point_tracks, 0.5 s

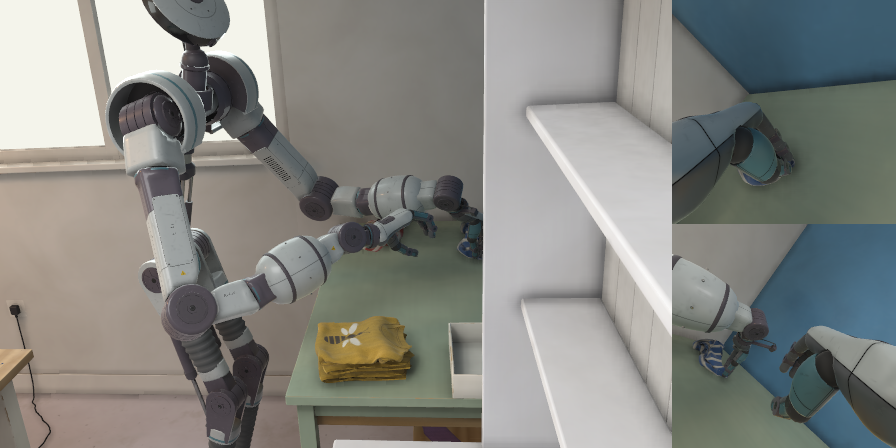R 233 48 1900, 68 50 54, 57 -82 4, 46, tips 21 25 153, 30 91 154, 6 91 154. L 456 88 2187, 7 93 35, -77 27 -57, 0, tips 19 -46 154, 29 -63 155, 7 -64 154. Base. Camera 1685, -7 -93 -35
0: (391.5, 218.5, 1.836)
1: (412.2, 250.2, 1.899)
2: (425.7, 230.7, 1.902)
3: (0.021, 0.025, 0.153)
4: (0.030, 0.091, 0.154)
5: (0.006, 0.091, 0.154)
10: (478.0, 215.3, 2.146)
11: (475.8, 251.5, 2.182)
12: (479.9, 249.7, 2.193)
13: (0.019, -0.046, 0.154)
14: (0.029, -0.063, 0.155)
15: (0.007, -0.064, 0.154)
base: (0.000, 0.000, 0.000)

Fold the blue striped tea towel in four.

0: (391.6, 218.4, 1.836)
1: (412.2, 250.1, 1.899)
2: (425.8, 230.6, 1.902)
3: (0.022, 0.024, 0.153)
10: (474.9, 195.0, 2.107)
11: (475.3, 231.2, 2.151)
12: (479.7, 228.9, 2.161)
13: (0.025, -0.079, 0.139)
14: (0.029, -0.041, 0.145)
15: (0.007, -0.056, 0.150)
